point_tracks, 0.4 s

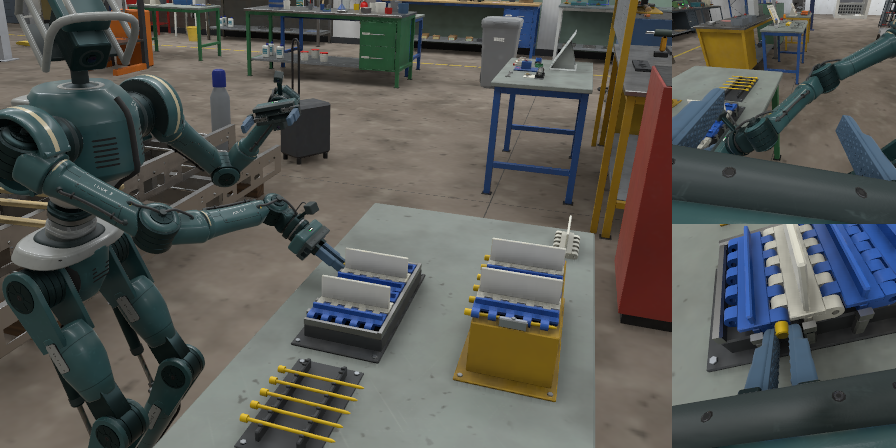R 12 96 1546, 78 63 -8, -36 34 -87, 11. L -172 -249 1647, -17 47 -87, -96 12 25, 110. Base. Camera 709, 2 -93 -37
0: (300.4, 231.9, 1.555)
1: (342.3, 261.4, 1.559)
2: (337.5, 266.7, 1.532)
10: (277.8, 108.1, 1.751)
11: (242.1, 127.5, 1.663)
12: (290.8, 119.2, 1.631)
base: (0.000, 0.000, 0.000)

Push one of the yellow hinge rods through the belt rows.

0: (300.8, 231.2, 1.553)
1: (344.0, 259.2, 1.564)
2: (337.0, 267.1, 1.524)
10: (278.0, 108.2, 1.751)
11: (242.3, 127.6, 1.664)
12: (291.0, 119.3, 1.631)
